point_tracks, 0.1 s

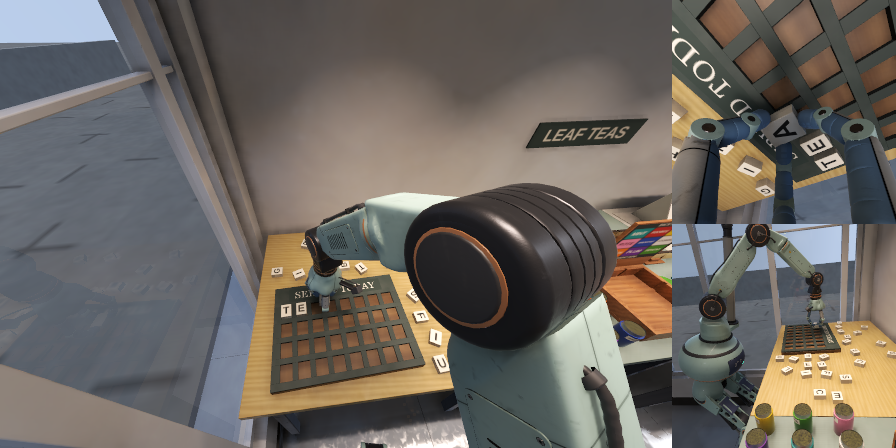R -34 216 663, -5 72 70, -83 36 -43, 32, tips 0 -24 146, 21 12 145, -21 12 146. Base. Camera 671, 0 -75 -66
0: (324.2, 273.1, 0.580)
1: (330.8, 291.5, 0.674)
2: (315.9, 300.2, 0.652)
3: (0.000, -0.024, 0.146)
4: (0.021, 0.012, 0.145)
5: (-0.021, 0.012, 0.146)
base: (0.000, 0.000, 0.000)

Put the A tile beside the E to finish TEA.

0: (316.1, 278.4, 0.577)
1: (321.1, 296.9, 0.670)
2: (310.6, 303.8, 0.652)
3: (0.000, -0.016, 0.143)
4: (0.013, 0.008, 0.142)
5: (-0.011, 0.006, 0.141)
